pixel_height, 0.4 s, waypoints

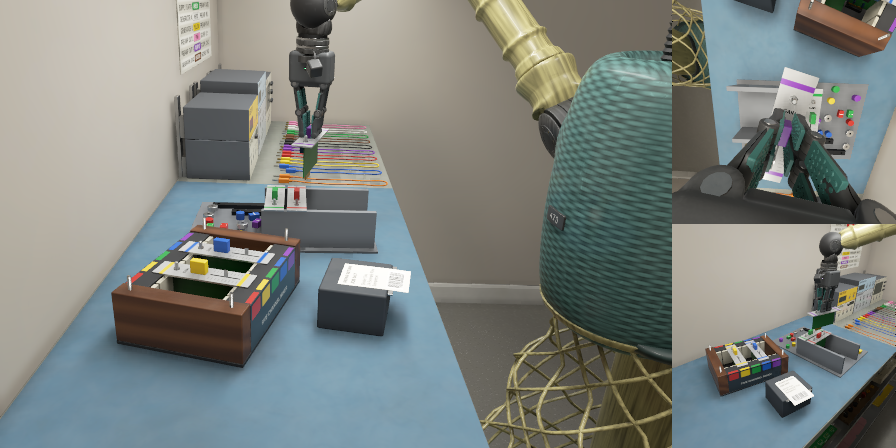R -40 255 1132, 0 100 1, -98 0 19, 11. Base. Camera 511, 2 38 93, 100 -4 0

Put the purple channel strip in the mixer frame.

R288133257500558501489 B500500500
